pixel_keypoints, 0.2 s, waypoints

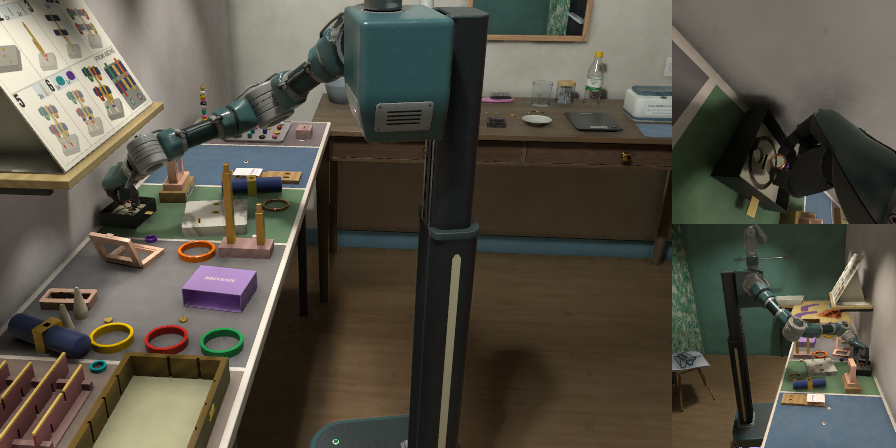R -515 -54 1682, 5 56 83, -96 -19 18, 7, tips 15 32 125, 16 65 126, 6 44 69, -10 41 62, -22 40 56. Base. Camera 707, 0 -91 -42

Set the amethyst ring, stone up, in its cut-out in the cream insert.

R274426497296469499288468498t500505499i501495499m500500501r500500500l500500500 B500500500
